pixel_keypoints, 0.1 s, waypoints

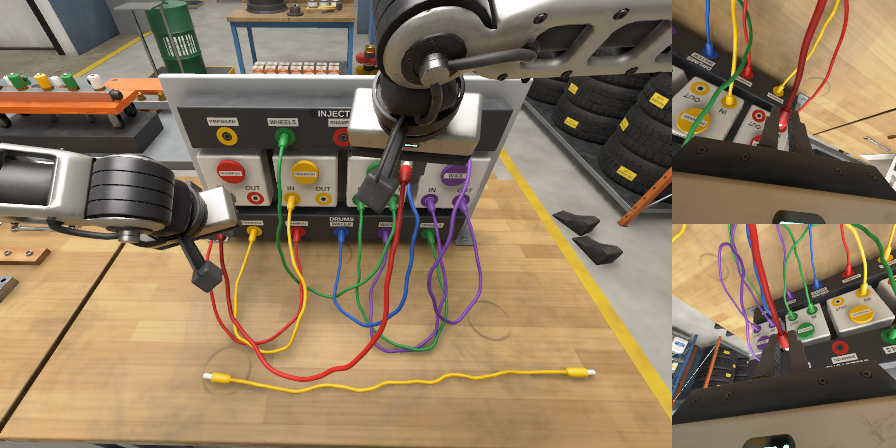R 86 -64 373, 16 27 95, -97 -14 20, 13. L -186 12 478, -1 18 98, -96 28 -6, 13. Base. Head 0 46. Camera 555, 0 -70 -72

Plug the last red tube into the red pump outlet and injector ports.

R521321639525399615510398599 L358479632394503603405500594 B500500500 E497497
